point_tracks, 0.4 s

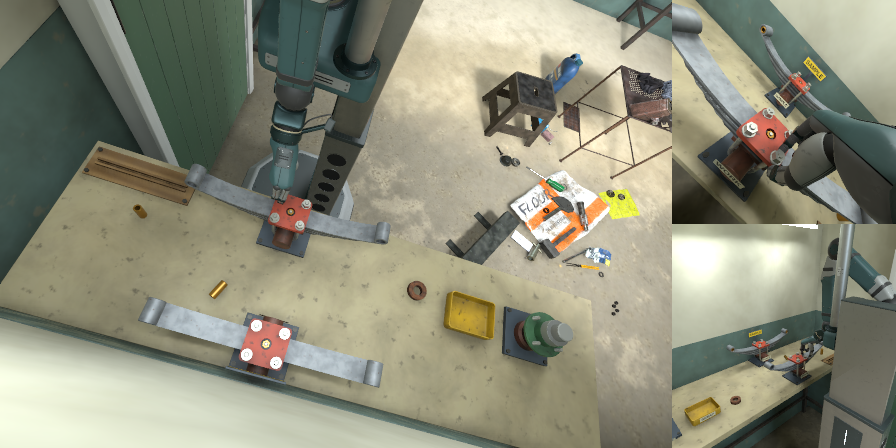R -125 -78 796, -20 37 91, -15 90 -40, 12, tips 16 30 124, 16 70 126, 6 43 74. Base. Camera 866, 21 -36 -91
0: (285.6, 163.2, 0.687)
1: (283.4, 184.3, 0.803)
2: (280.5, 195.8, 0.790)
3: (0.016, 0.030, 0.124)
4: (0.016, 0.070, 0.126)
5: (0.006, 0.043, 0.074)
base: (0.000, 0.000, 0.000)

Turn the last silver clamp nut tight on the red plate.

0: (290.5, 172.8, 0.682)
1: (287.3, 192.7, 0.797)
2: (285.2, 203.8, 0.786)
3: (0.015, 0.029, 0.124)
4: (0.016, 0.065, 0.125)
